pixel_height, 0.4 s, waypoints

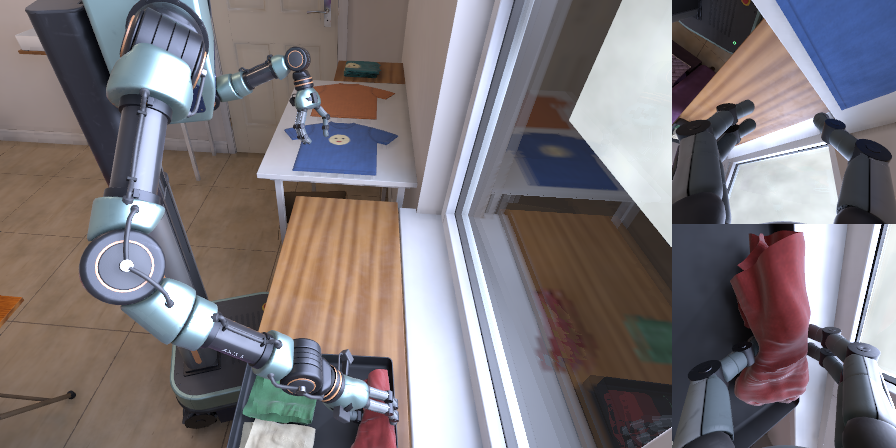R 90 785 317, 60 80 -1, 79 -60 -7, 45, tips 0 -32 146, 12 30 147, -12 30 147. L -59 604 1119, 22 92 -33, 72 7 69, 65, tips 0 42 145, 12 -40 146, -12 -40 146. Base. Camera 846, 1 66 75, 100 -1 0

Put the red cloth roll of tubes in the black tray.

R368417050500500500485t500512497i500491498m500491498 L315135242500500500499t500500500i500500500m500500500 B500500500
